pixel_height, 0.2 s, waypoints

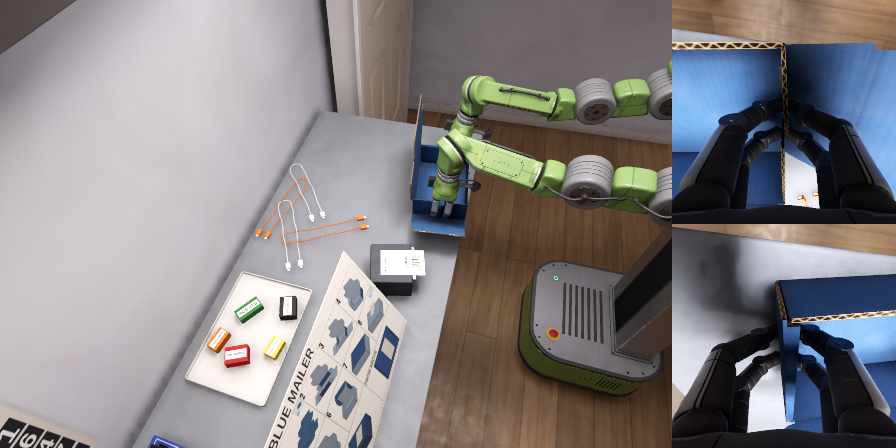R 282 1006 1026, -23 97 -5, -21 -10 -97, 3, tips 18 -10 146, 18 8 146, -18 9 145, -18 -9 146. L 220 1005 804, -5 100 1, -24 0 -97, 0, tips 18 9 147, 18 -6 147, -18 -8 146, -18 7 146. Base. Camera 1036, -7 79 61, 100 9 0

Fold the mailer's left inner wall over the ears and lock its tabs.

R448158026500500500497t500528483i500462473m500461473r500538473 L440208040500500500500t500501500i500498500m500499500r500502500 B500500500
